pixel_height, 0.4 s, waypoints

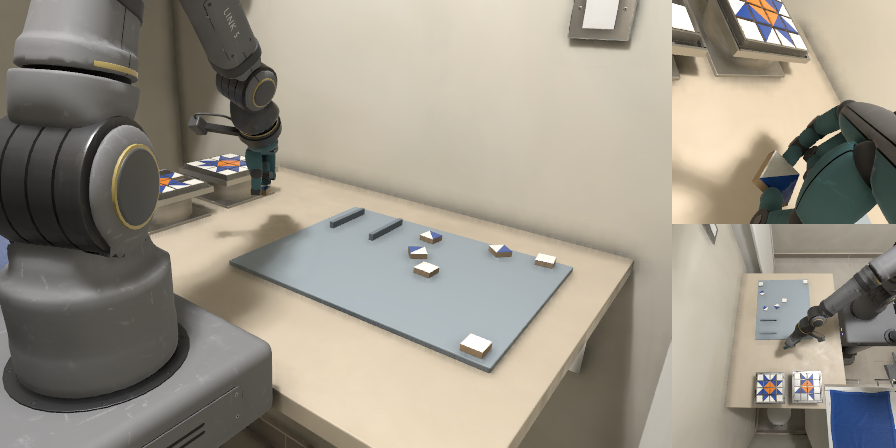R -111 275 833, 0 100 0, 15 0 99, 13, tips 14 21 91, 15 55 92, 5 38 53. Base. Camera 346, 1 36 93, 100 -3 0

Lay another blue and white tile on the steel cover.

R203169088501543500487t500504498i501492497m500500500 B500500500
